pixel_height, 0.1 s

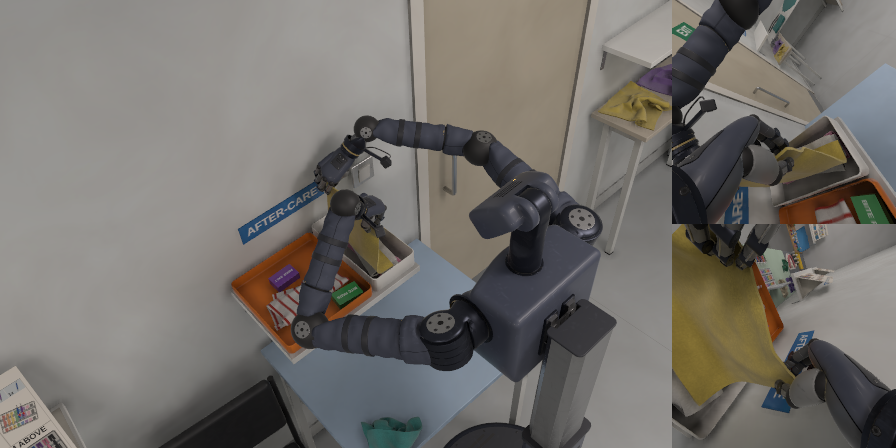R -174 1218 1346, -34 89 31, -68 0 -73, 0, tips 16 42 122, 21 58 125, 4 55 124, -13 52 121, -27 54 110. L -63 1220 1173, -19 96 19, -71 0 -71, 2, tips 16 -40 123, 21 -57 125, 4 -57 125, -13 -52 122, -27 -54 109. Base. Camera 1763, -9 71 70, 99 13 0

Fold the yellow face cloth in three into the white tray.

R329187546t500505499i500495498m500499500r500501500l500501500 L369226543500500500498t499493497i500505498m500501500r500500500l500500500 B500500500
